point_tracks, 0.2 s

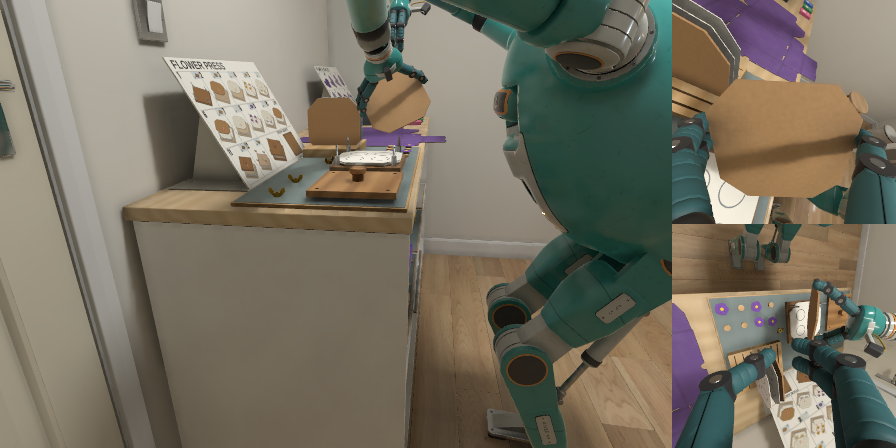R 165 -470 1097, -9 98 -16, -22 -18 -96, 17, tips 0 -18 146, 12 16 147, -12 16 146. L 138 -319 1006, 31 33 89, 90 -40 -16, 126, tips 0 84 141, 12 -83 141, -12 -83 141. Base. Camera 1016, -4 -94 -34
0: (398.6, 9.3, 1.117)
1: (396.4, 53.0, 1.115)
2: (395.4, 45.0, 1.080)
3: (0.000, -0.018, 0.146)
4: (0.012, 0.016, 0.147)
5: (-0.012, 0.016, 0.146)
10: (380.9, 61.0, 0.899)
11: (418.4, 80.8, 0.994)
12: (363.8, 107.4, 1.018)
13: (0.000, 0.084, 0.141)
14: (0.012, -0.083, 0.141)
15: (-0.012, -0.083, 0.141)
base: (0.000, 0.000, 0.000)

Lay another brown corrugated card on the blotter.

0: (398.7, 9.3, 1.117)
1: (396.5, 53.2, 1.115)
2: (395.4, 45.2, 1.080)
4: (0.012, 0.017, 0.147)
10: (380.2, 56.7, 0.890)
11: (418.0, 91.0, 0.976)
12: (358.7, 105.7, 1.002)
13: (0.000, 0.080, 0.143)
14: (0.012, -0.079, 0.143)
15: (-0.012, -0.079, 0.143)
